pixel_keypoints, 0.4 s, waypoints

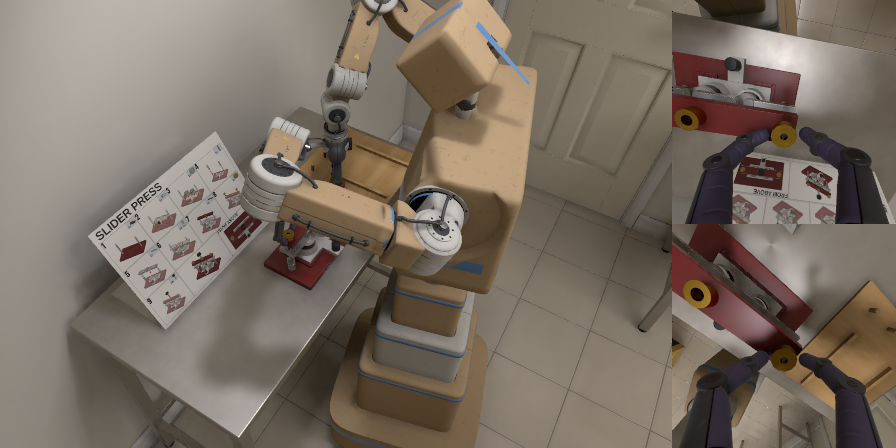R 0 -120 1481, 0 65 76, -10 -76 65, 35, tips 0 -26 146, 0 25 146. L -116 23 1359, 0 65 76, -34 72 -61, 34, tips 0 26 146, 0 -25 147. Base. Camera 1200, 0 -65 -76

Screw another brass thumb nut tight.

R499380500508437506490425494t500500500i500500500 L448462501458525501445500500t500499500i500500500 B500500500
